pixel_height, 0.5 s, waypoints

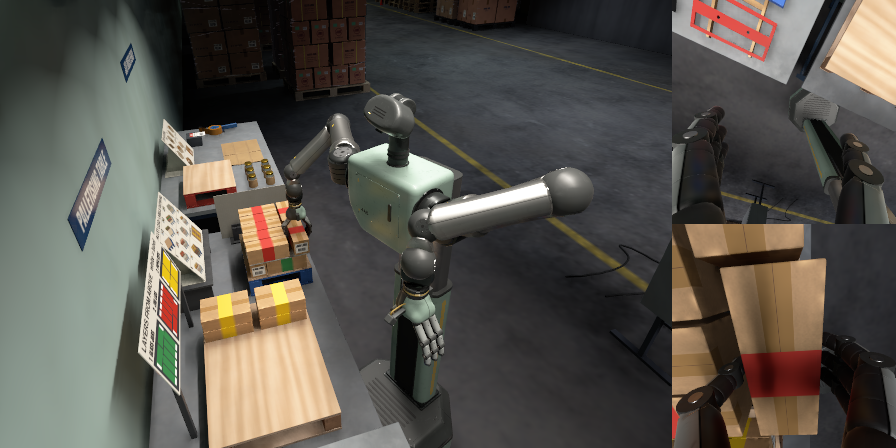R -221 1130 1654, -2 100 -1, 96 2 29, 80, tips 0 -50 145, 23 47 147, 0 47 147, -23 47 147. L 160 813 725, 0 100 0, -60 0 80, 126, tips 0 76 145, 23 -74 147, 0 -74 147, -23 -74 147. Base. Camera 1364, -2 55 84, 100 3 0

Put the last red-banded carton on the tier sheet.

R296227261487500543499t500501500i500501500m500501500r500501500 L411335551 B500500500
